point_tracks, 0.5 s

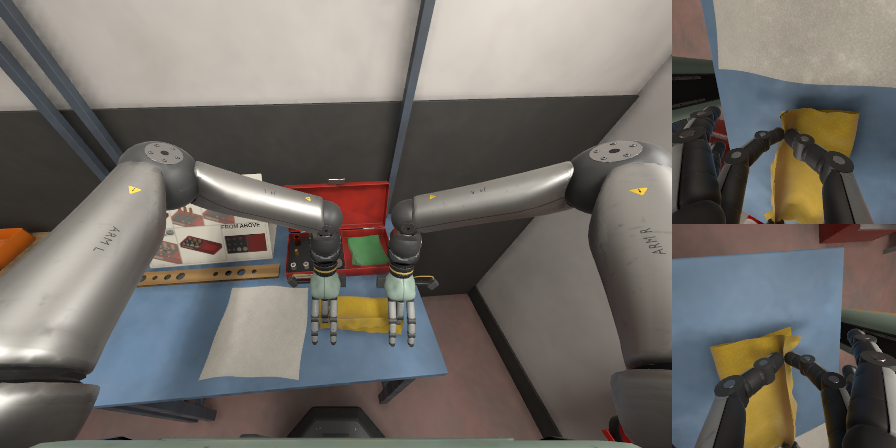R 162 256 622, 0 92 39, -1 39 -92, 0, tips 0 -9 145, 23 78 145, 0 8 147, -23 77 146. L -28 254 626, -1 93 37, 1 -37 93, 0, tips 0 9 145, 23 -78 145, 0 -6 147, -23 -78 145. Base. Head 0 45. Camera 669, 0 -70 -71
0: (398.3, 279.5, 0.575)
1: (392.6, 312.4, 0.631)
2: (394.3, 317.9, 0.613)
3: (0.000, -0.009, 0.145)
4: (0.023, 0.078, 0.145)
5: (0.000, 0.008, 0.147)
6: (-0.023, 0.077, 0.146)
10: (324.4, 278.1, 0.581)
11: (325.0, 311.4, 0.635)
12: (324.6, 316.8, 0.616)
13: (0.000, 0.009, 0.145)
14: (0.023, -0.078, 0.145)
15: (0.000, -0.006, 0.147)
16: (-0.023, -0.078, 0.145)
base: (0.000, 0.000, 0.000)
head: (0.000, 0.785)

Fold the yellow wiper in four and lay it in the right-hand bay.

0: (398.7, 284.8, 0.574)
1: (392.0, 314.1, 0.639)
2: (393.5, 320.0, 0.621)
3: (0.000, 0.001, 0.140)
4: (0.023, 0.077, 0.146)
5: (0.000, -0.008, 0.140)
6: (-0.023, 0.078, 0.145)
10: (324.6, 280.9, 0.584)
11: (325.5, 311.2, 0.646)
12: (325.1, 316.9, 0.628)
13: (0.000, -0.001, 0.140)
15: (0.000, 0.011, 0.139)
